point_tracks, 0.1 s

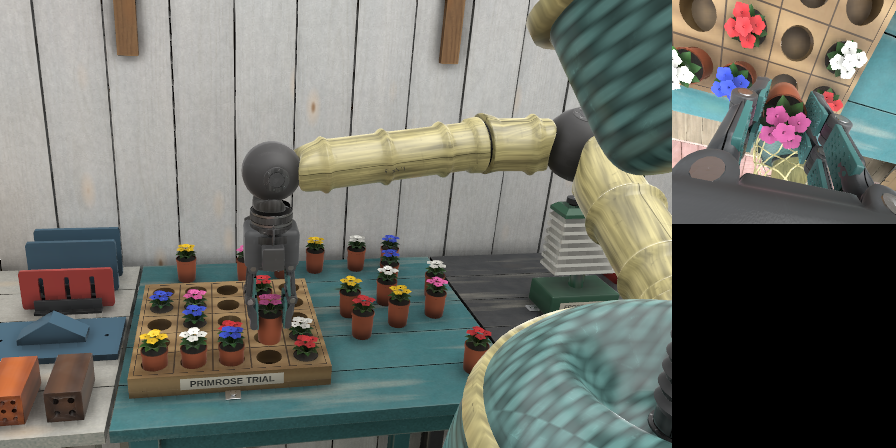R -104 138 1014, -5 93 37, 98 -2 18, 38. Base. Camera 1475, 5 -93 -37
0: (270.0, 240.5, 0.969)
1: (250.5, 311.1, 1.009)
2: (287.2, 309.5, 1.019)
base: (0.000, 0.000, 0.000)

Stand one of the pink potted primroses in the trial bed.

0: (269.9, 255.7, 0.979)
1: (251.5, 325.0, 1.019)
2: (286.2, 323.3, 1.029)
